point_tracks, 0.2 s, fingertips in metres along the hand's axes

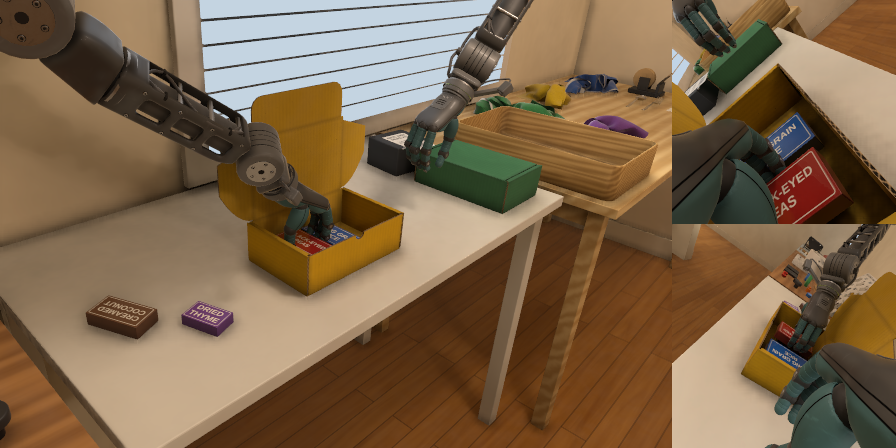R 196 -125 1141, -10 90 42, -76 21 -61, 29, tips 15 25 124, 21 69 125, 4 69 125, -13 69 122. L -54 38 997, -11 86 50, -70 29 -65, 50, tips 15 -16 124, 21 -80 125, 4 -81 125, -13 -81 122. Base. Camera 1271, 4 -89 -46
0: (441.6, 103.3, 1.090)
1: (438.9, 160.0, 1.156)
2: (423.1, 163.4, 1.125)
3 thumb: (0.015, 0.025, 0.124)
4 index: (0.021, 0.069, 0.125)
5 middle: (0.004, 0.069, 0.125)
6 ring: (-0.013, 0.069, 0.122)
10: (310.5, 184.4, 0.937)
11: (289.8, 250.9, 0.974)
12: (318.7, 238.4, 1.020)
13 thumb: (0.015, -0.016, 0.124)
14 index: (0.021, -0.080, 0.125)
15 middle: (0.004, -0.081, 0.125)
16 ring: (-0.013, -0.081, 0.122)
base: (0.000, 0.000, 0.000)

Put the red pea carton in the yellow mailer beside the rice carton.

0: (441.4, 103.3, 1.090)
1: (438.7, 160.1, 1.156)
2: (422.8, 163.5, 1.125)
3 thumb: (0.015, 0.024, 0.124)
6 ring: (-0.012, 0.070, 0.122)
10: (308.9, 195.0, 0.947)
11: (291.6, 258.9, 0.990)
12: (314.3, 248.8, 1.026)
13 thumb: (0.015, -0.028, 0.122)
14 index: (0.021, -0.073, 0.124)
15 middle: (0.004, -0.077, 0.124)
16 ring: (-0.013, -0.080, 0.122)
